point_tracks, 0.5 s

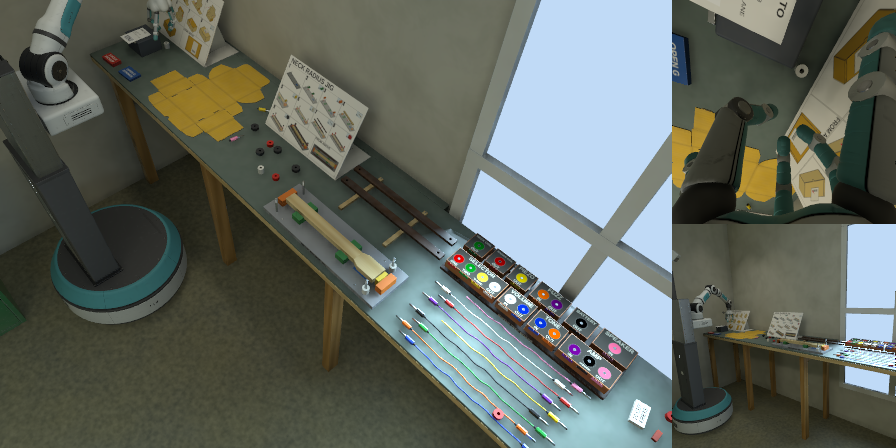R -761 -878 2334, -3 62 78, 98 -14 15, 34, tips 0 -25 147, 112 -36 130, 15 20 147, -15 20 147, -113 -37 129. Base. Camera 1446, 3 -62 -78
0: (157.6, -0.4, 2.240)
1: (157.6, 25.9, 2.330)
2: (170.1, 24.9, 2.338)
3: (0.000, -0.025, 0.147)
4: (0.112, -0.036, 0.130)
5: (0.015, 0.020, 0.147)
6: (-0.015, 0.020, 0.147)
7: (-0.113, -0.037, 0.129)
base: (0.000, 0.000, 0.000)

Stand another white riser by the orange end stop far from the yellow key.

0: (161.6, 17.1, 2.300)
1: (159.8, 42.2, 2.389)
2: (175.3, 41.0, 2.399)
3: (0.000, -0.032, 0.147)
4: (0.113, -0.037, 0.129)
5: (0.019, 0.026, 0.147)
6: (-0.019, 0.026, 0.147)
